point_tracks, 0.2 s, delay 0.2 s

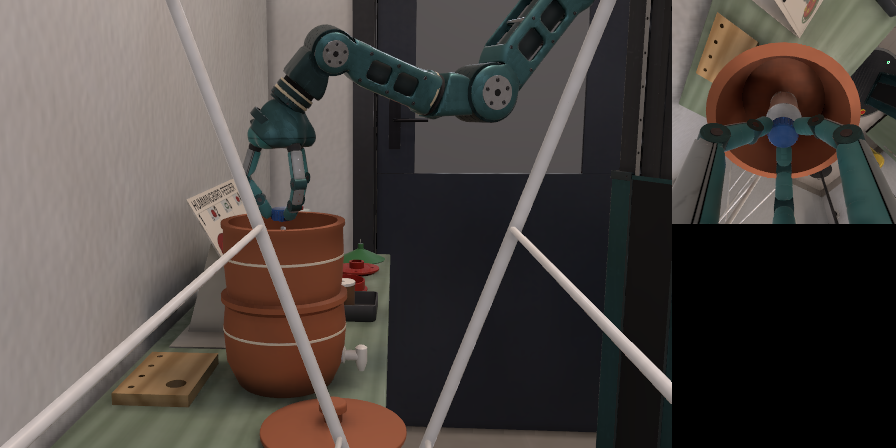R -79 -23 1033, 1 99 17, 100 0 -1, 27, tips 0 -23 151, 18 10 151, -18 11 151. Base. Camera 418, -1 -99 -17
0: (280.8, 127.0, 1.013)
1: (266.7, 208.0, 1.033)
2: (297.9, 207.9, 1.033)
3: (0.000, -0.023, 0.151)
4: (0.018, 0.010, 0.151)
5: (-0.018, 0.011, 0.151)
base: (0.000, 0.000, 0.000)

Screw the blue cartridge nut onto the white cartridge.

0: (280.9, 132.5, 1.014)
1: (271.6, 213.3, 1.034)
2: (293.0, 213.1, 1.034)
3: (0.000, -0.010, 0.146)
4: (0.002, 0.001, 0.143)
5: (-0.002, 0.001, 0.143)
